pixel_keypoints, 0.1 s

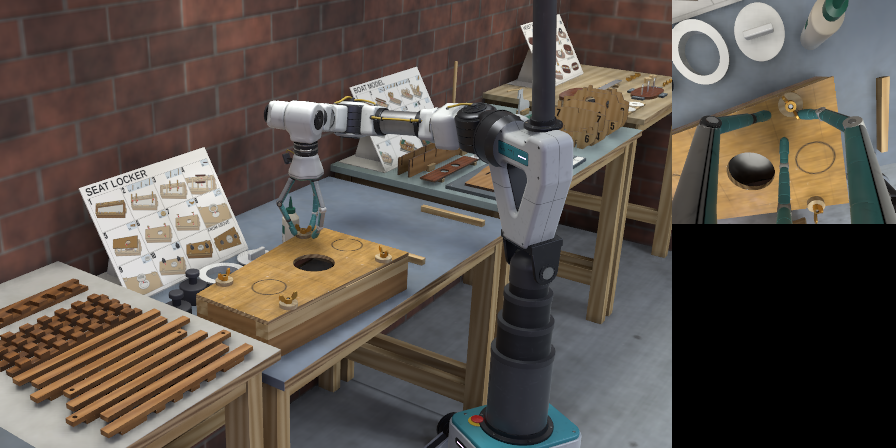R -73 16 2213, 0 93 38, 99 -6 14, 47, tips 0 -29 199, 27 15 200, -25 15 199. Base. Camera 971, 1 -93 -37

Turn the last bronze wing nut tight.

R468441499458508500478508497i488493497m500500500 B500500500
